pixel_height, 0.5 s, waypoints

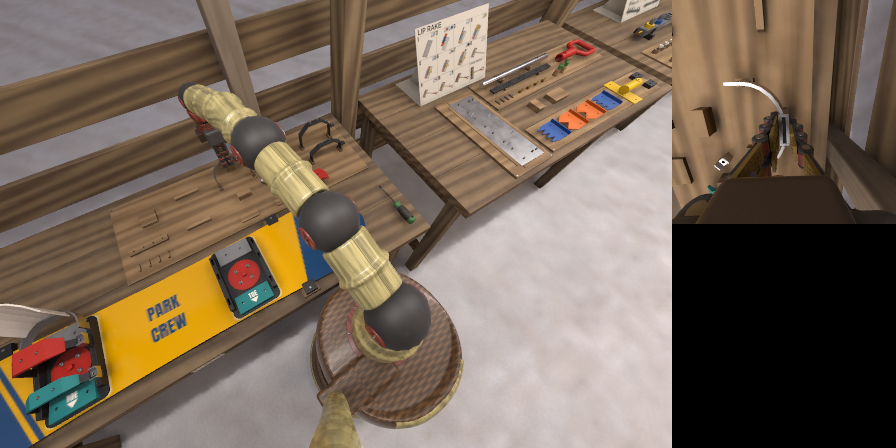R -423 805 715, -1 100 1, -52 -1 85, 14. Base. Camera 865, 1 88 47, 100 -1 0

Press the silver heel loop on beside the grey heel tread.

R224156080500500500486 B500500500
